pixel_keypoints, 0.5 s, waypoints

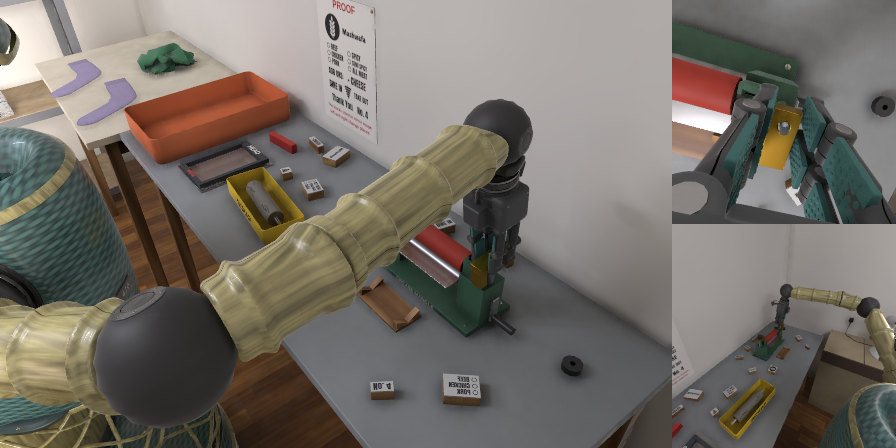R 252 46 836, 19 71 68, 57 48 -67, 22. Camera 722, -6 -79 -61

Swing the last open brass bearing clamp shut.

R662451500648530493663547501
